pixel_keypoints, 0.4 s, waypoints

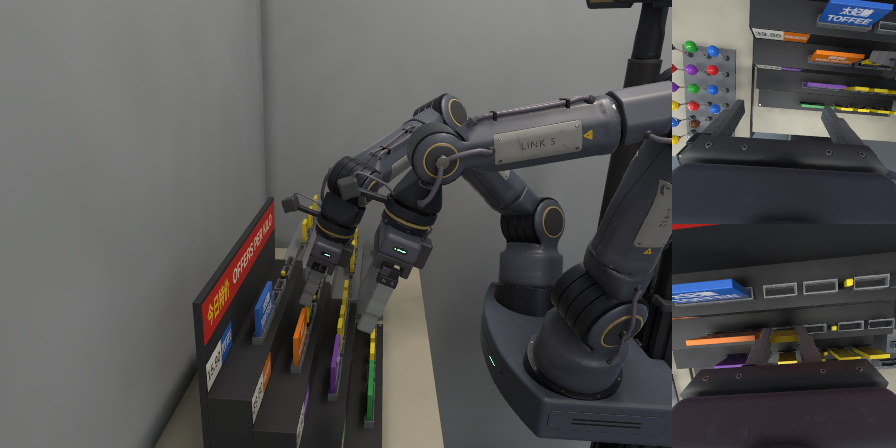R -50 124 976, -36 87 34, 9 -33 94, 35. L 46 107 750, -35 87 33, 9 -33 94, 107. Base. Camera 620, 2 -94 -33

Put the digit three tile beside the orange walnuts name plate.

R494522503469617507472599499 L566501500533585500530648500 B500500500
